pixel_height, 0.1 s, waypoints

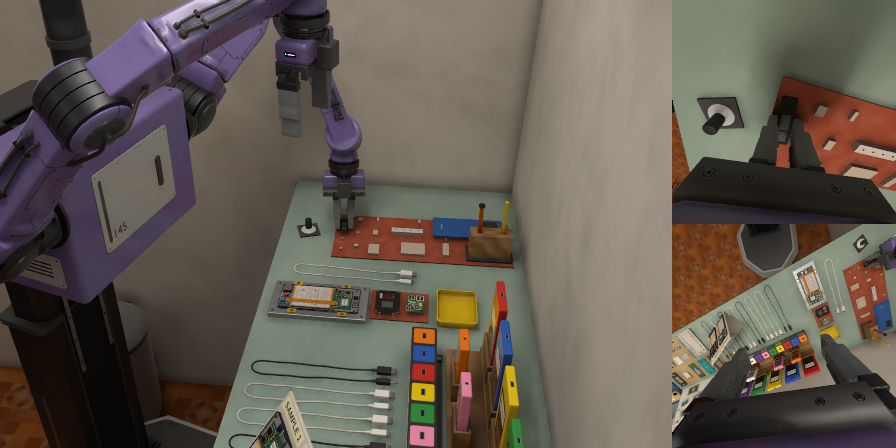R -43 462 972, 0 100 0, 39 0 92, 94. L 18 932 1382, 1 99 -17, 100 -1 0, 19. Base. Camera 955, 0 56 83, 100 0 0

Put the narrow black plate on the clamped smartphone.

R306113493 L343221022500501500493 B500500500
